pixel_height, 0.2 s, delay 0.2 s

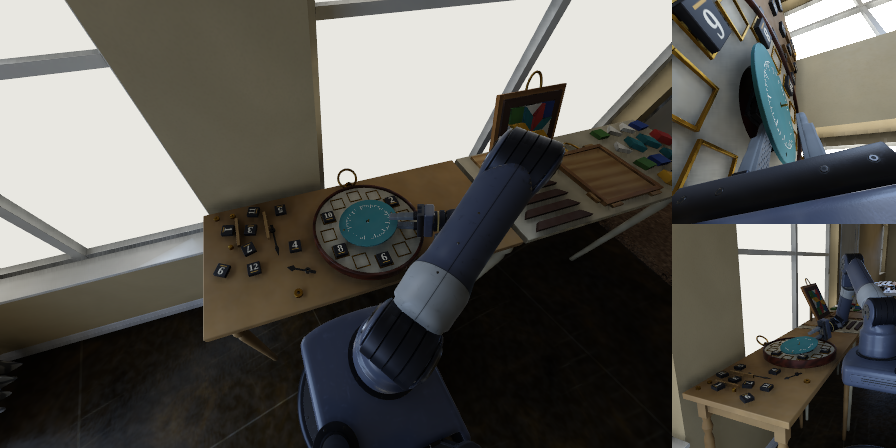R 187 652 483, -95 25 21, -25 -97 5, 32. Base. Camera 734, 0 81 58, 100 0 0

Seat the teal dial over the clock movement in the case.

R394220083500500500468 B500500500
